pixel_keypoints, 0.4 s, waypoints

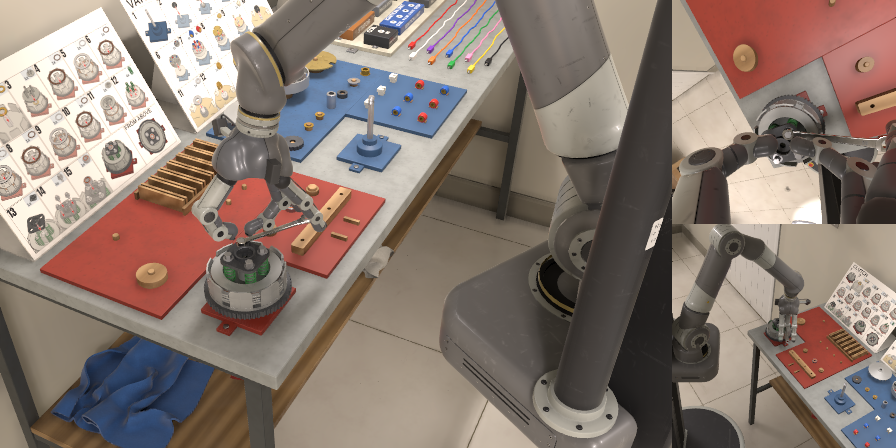R -145 15 1183, -19 85 49, 80 -15 58, 14, tips 0 -20 158, 30 125 156, 0 18 160, -30 124 157. Base. Camera 862, 1 -79 -61

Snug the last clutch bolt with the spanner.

R408416495395521504418511503t500500500i500500500m500500500 B500500499
